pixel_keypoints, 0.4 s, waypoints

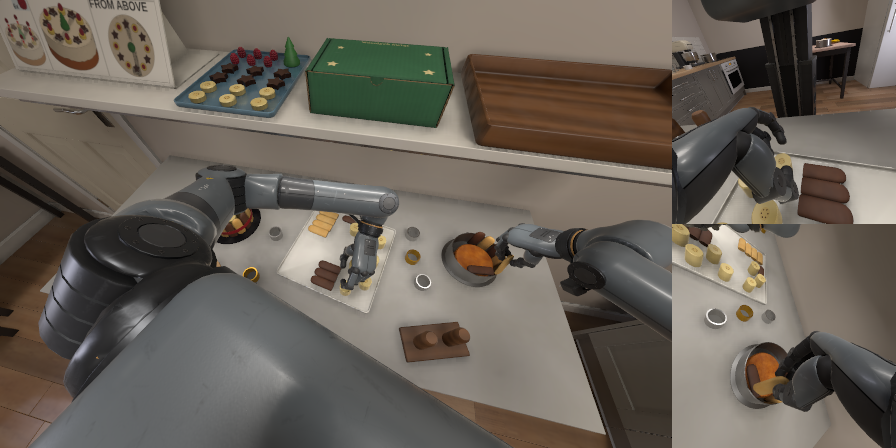R 430 85 554, 23 55 80, -50 -64 58, 8, tips 17 35 123, 25 59 125, 6 60 125, -13 40 63. L 20 140 613, -46 62 63, -15 -76 64, 19, tips 17 -22 107, 26 -71 109, 6 -44 75, -13 -40 66. Base. Head 30 56. Camera 660, 0 -56 -83

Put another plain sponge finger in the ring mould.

R695508520677550519669541511t501503499i500498500m500499500r500500500 L500522552498549567495562579t500500500i500500500m500500500r500500499 B500500500
